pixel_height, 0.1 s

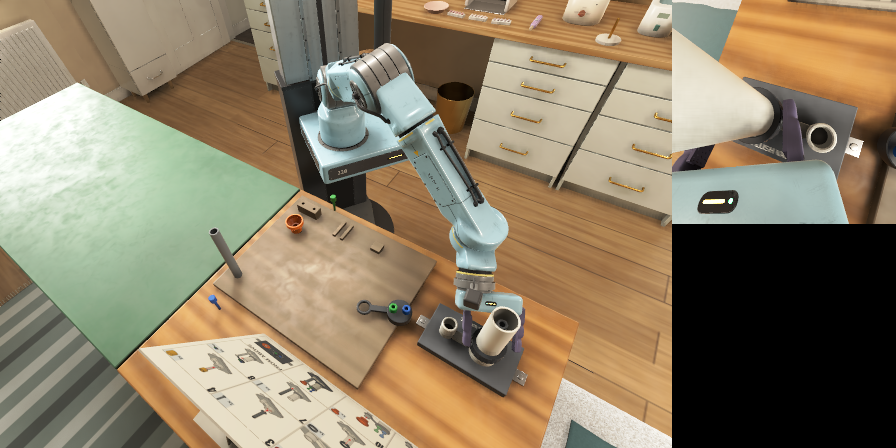R 191 637 242, -13 61 -79, -99 0 16, 72. Camera 701, -6 77 63, 100 8 0

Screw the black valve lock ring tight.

R470345064500459500500
